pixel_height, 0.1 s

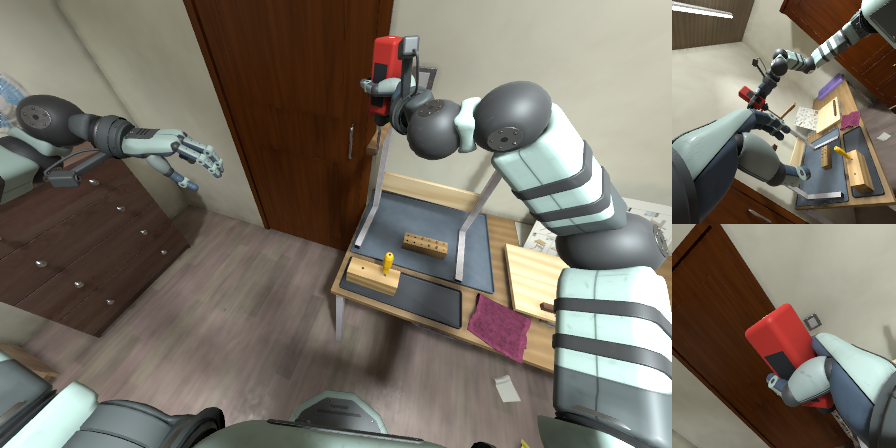R 60 133 467, -74 9 66, 66 -3 75, 6, tips 16 28 100, 16 50 102, 4 43 101, -11 50 101. L -242 249 338, 50 86 5, -86 50 -6, 52, tips 13 -7 104, 20 -71 106, 5 -72 105, -8 -34 55. Base. Head 6 48. Camera 821, 0 74 67, 100 0 0

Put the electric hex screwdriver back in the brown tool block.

R367083687499500500494t505535480i501478491m500497498r501497499 L203177572500500500499t500500500i500500500m500499500r500500500
